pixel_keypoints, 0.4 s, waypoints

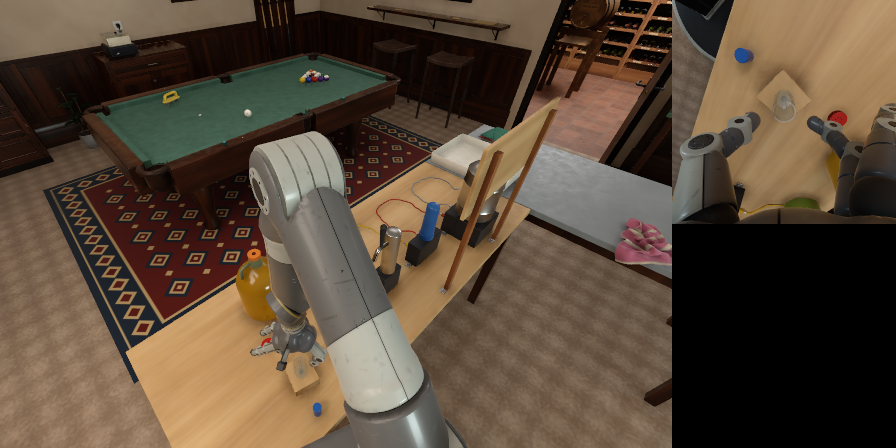R -106 376 904, 0 74 67, -95 -20 22, 64, tips 0 -45 176, 30 122 159, 0 43 178, -30 124 157. Base. Camera 1028, 0 -74 -67

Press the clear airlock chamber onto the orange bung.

R460669511475705512451693509t500505500i500502498m500494500r500500500 B500500500
